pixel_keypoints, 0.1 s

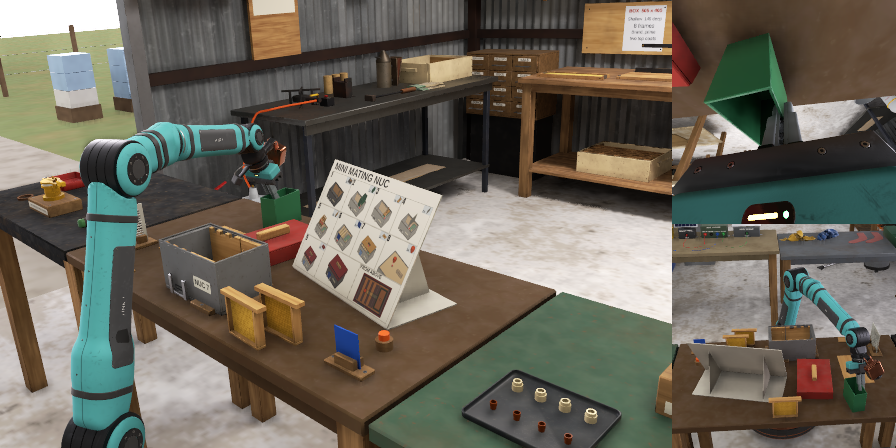R -192 -84 2022, 30 73 62, -80 -15 58, 2. Base. Camera 673, -6 -94 -34

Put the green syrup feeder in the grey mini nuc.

R422404496438450497435449495 B500500500
